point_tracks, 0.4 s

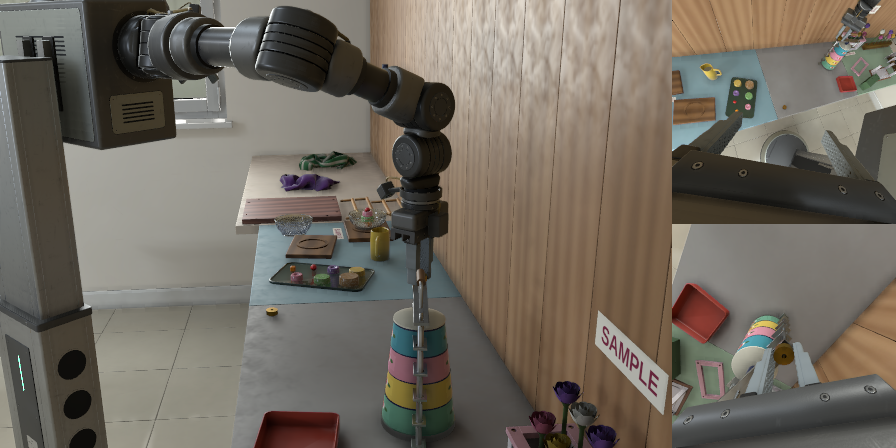R 142 86 1182, 1 96 29, 61 -24 76, 26. L -323 -344 1624, 54 83 -9, -43 18 -88, 110. Base. Camera 659, -2 -96 -28
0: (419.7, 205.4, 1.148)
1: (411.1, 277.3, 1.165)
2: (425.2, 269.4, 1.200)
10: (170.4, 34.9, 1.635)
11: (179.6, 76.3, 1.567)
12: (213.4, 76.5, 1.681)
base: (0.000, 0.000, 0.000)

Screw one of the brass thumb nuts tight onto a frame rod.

0: (419.4, 204.6, 1.148)
1: (407.3, 277.5, 1.160)
2: (428.2, 267.7, 1.204)
10: (170.5, 34.9, 1.635)
11: (179.7, 76.3, 1.567)
12: (213.5, 76.4, 1.681)
